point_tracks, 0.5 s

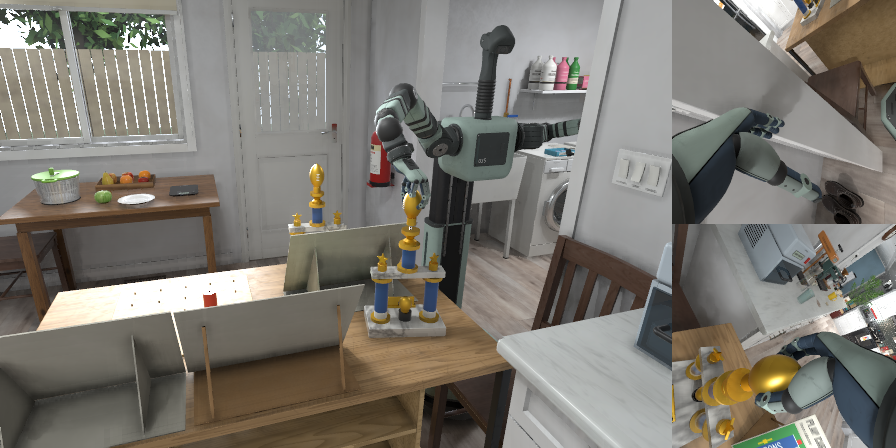R 205 -57 1146, -3 94 34, 62 29 -73, 45, tips 13 6 104, 21 64 105, 5 63 105, -8 36 47. L 997 -141 1737, 1 94 34, 37 -32 87, 81, tips 13 10 103, 18 -89 104, 3 -90 105, -11 -90 102. Base. Camera 1507, 1 -94 -34
0: (417.1, 156.5, 1.105)
1: (403.8, 198.6, 1.169)
2: (422.0, 204.7, 1.122)
3: (0.013, 0.006, 0.104)
4: (0.021, 0.064, 0.105)
5: (0.005, 0.063, 0.105)
6: (-0.008, 0.036, 0.047)
10: (590.0, 158.1, 1.696)
11: (582.5, 184.8, 1.781)
12: (585.9, 191.0, 1.693)
13: (0.013, 0.010, 0.103)
14: (0.018, -0.089, 0.104)
15: (0.003, -0.090, 0.105)
16: (-0.011, -0.090, 0.102)
base: (0.000, 0.000, 0.000)

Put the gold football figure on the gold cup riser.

0: (415.8, 160.9, 1.112)
1: (405.0, 203.5, 1.170)
2: (418.9, 208.1, 1.133)
3: (0.015, 0.030, 0.101)
4: (0.019, 0.052, 0.103)
5: (0.005, 0.053, 0.102)
10: (590.1, 158.1, 1.696)
11: (582.6, 184.8, 1.781)
12: (585.9, 191.0, 1.693)
